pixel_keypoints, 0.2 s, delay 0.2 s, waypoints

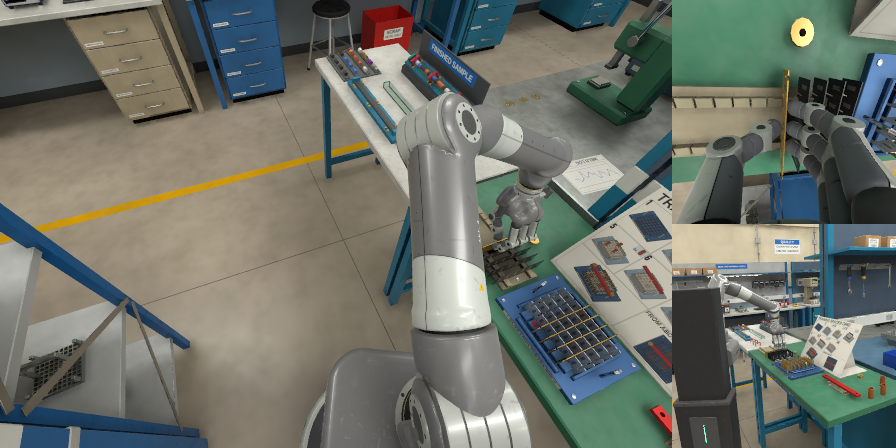R 485 40 907, 5 70 72, 35 66 -66, 4, tips 0 -15 176, 30 13 178, 0 13 178, -30 13 178. Base. Camera 816, 0 -58 -81

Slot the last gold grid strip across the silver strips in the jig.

R679475505660514508667526502t500500500i500500500m500500500r500499500 B500500500
